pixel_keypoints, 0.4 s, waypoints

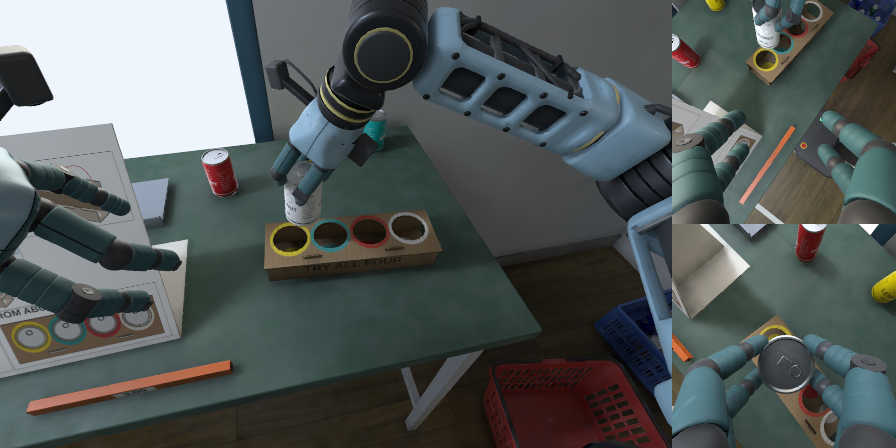R -45 -63 449, -39 42 82, 50 -65 57, 31, tips 19 -22 130, 19 25 131, -19 29 131, -19 -26 131. L -174 20 269, 34 31 89, 73 51 -46, 70, tips 19 42 131, 19 -44 131, -19 -44 131, -19 43 131. Base. Head -12 48. Camera 472, 0 -67 -74

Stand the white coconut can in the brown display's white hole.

R645344540575434551587414528t499518494i500468487m500469489r500533486 L105447500314583500266494500t500500500i500500500m500500500r500500500 E500500
